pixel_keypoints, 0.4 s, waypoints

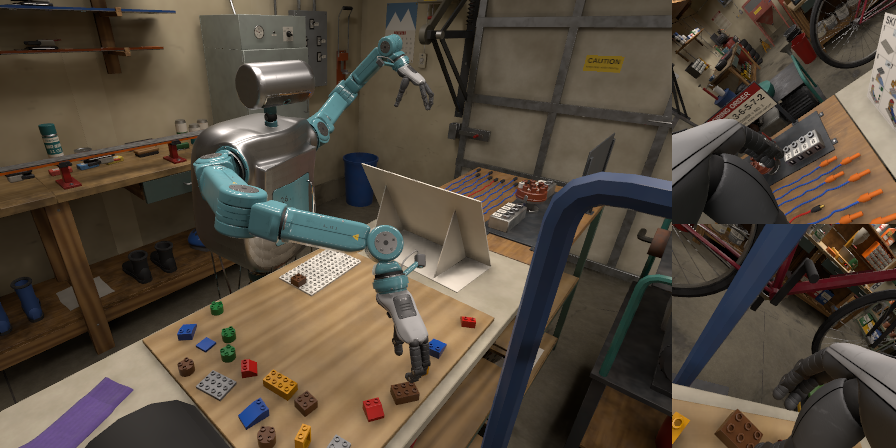R 131 256 728, -1 89 45, 30 44 -85, 44, tips 15 17 124, 24 76 126, 6 77 125. L 277 -431 1415, 0 89 45, -88 -21 42, 96, tips 15 12 123, 21 -106 124, 4 -106 125. Base. Camera 657, 1 -89 -45

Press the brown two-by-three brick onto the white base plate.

R577643503564696506579740498t500499500i500500500m501500500 L578269500560320500590324500 B500500500
